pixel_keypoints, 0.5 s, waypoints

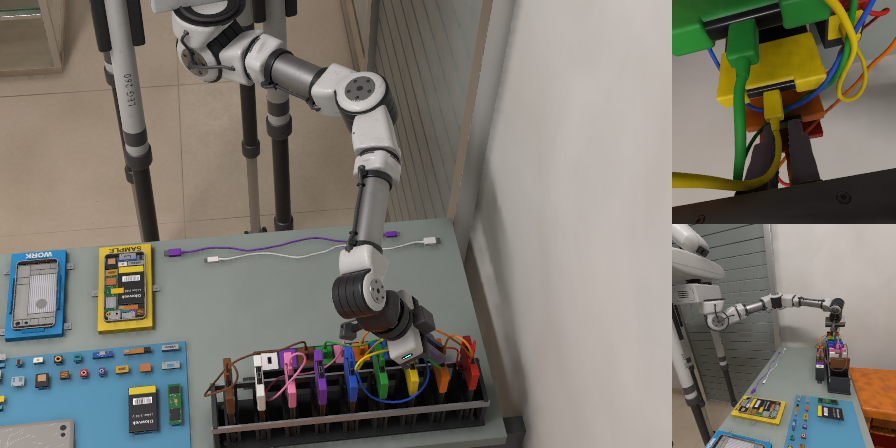R 163 209 1710, 58 47 67, -13 -76 64, 11. Base. Camera 1624, 3 -64 -77

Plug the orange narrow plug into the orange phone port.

R559652506599704508597688504 B500500500
